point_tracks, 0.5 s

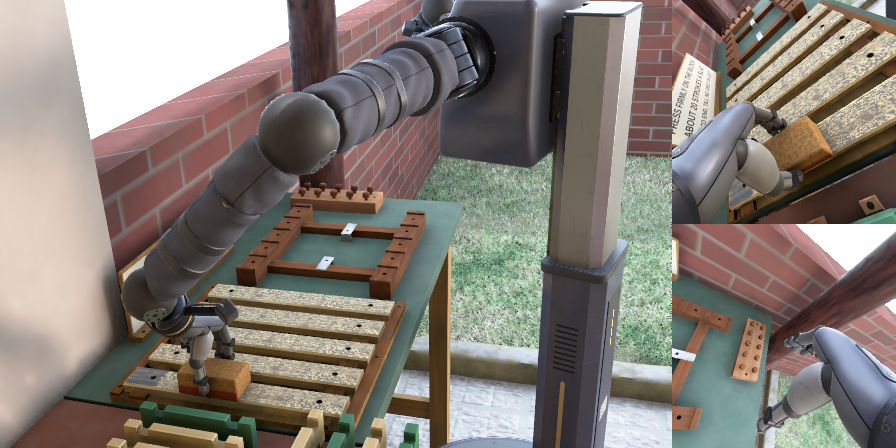R 133 -293 1702, 5 92 39, -83 -18 52, 96, tips 15 -12 123, 21 106 124, 4 106 125, -13 107 122, -28 104 102. L -190 231 1144, 6 92 39, -29 39 -87, 48, tips 16 -14 124, 24 -77 125, 7 -77 125, -10 -43 56, -22 -42 51. Base. Camera 691, -5 -92 -39
0: (392.0, 42.4, 1.655)
1: (415.6, 97.6, 1.671)
2: (371.4, 93.2, 1.732)
3: (0.015, -0.012, 0.123)
4: (0.021, 0.106, 0.124)
5: (0.004, 0.106, 0.125)
6: (-0.013, 0.107, 0.122)
7: (-0.028, 0.104, 0.102)
10: (201.9, 304.7, 1.097)
11: (202.2, 385.4, 1.115)
12: (221.4, 360.3, 1.174)
13: (0.016, -0.014, 0.124)
14: (0.024, -0.077, 0.125)
15: (0.007, -0.077, 0.125)
16: (-0.010, -0.043, 0.056)
17: (-0.022, -0.042, 0.051)
base: (0.000, 0.000, 0.000)

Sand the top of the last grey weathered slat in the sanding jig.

0: (391.3, 42.5, 1.654)
1: (415.1, 97.7, 1.671)
2: (370.9, 93.4, 1.731)
10: (119.6, 299.3, 1.143)
11: (123.1, 374.2, 1.167)
12: (140.5, 356.0, 1.213)
13: (0.019, -0.059, 0.109)
14: (0.022, -0.055, 0.120)
15: (0.006, -0.055, 0.118)
17: (-0.021, -0.042, 0.051)
base: (0.000, 0.000, -0.001)
